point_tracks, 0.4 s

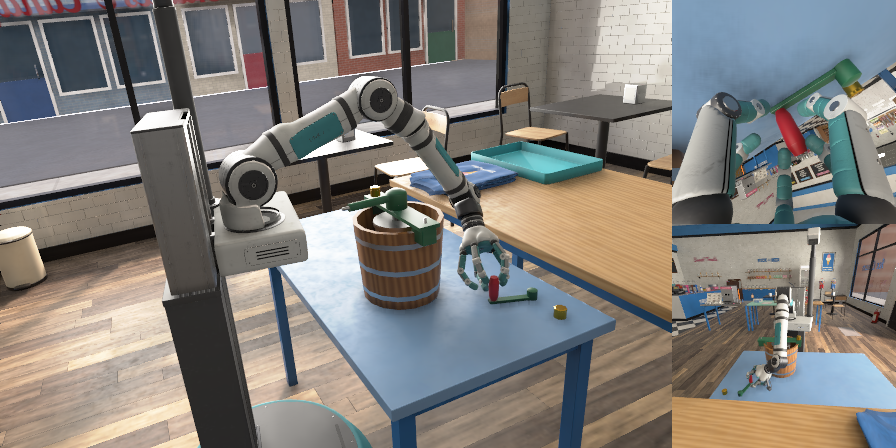R 398 148 1270, 15 90 -42, 1 -43 -91, 57, tips 0 -39 147, 36 -12 147, 20 31 146, -20 28 146, -36 -12 146. Base. Camera 1412, -10 -92 -37
0: (476.2, 238.2, 1.320)
1: (484.4, 284.9, 1.305)
2: (493.1, 275.3, 1.235)
3: (0.000, -0.039, 0.147)
4: (0.036, -0.012, 0.147)
5: (0.020, 0.031, 0.146)
6: (-0.020, 0.028, 0.146)
7: (-0.036, -0.012, 0.146)
base: (0.000, 0.000, 0.000)

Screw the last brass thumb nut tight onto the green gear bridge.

0: (476.5, 235.1, 1.305)
1: (480.6, 281.8, 1.321)
2: (492.3, 277.1, 1.233)
3: (0.000, -0.044, 0.147)
4: (0.041, -0.014, 0.147)
5: (0.026, 0.035, 0.147)
6: (-0.026, 0.035, 0.147)
7: (-0.041, -0.014, 0.146)
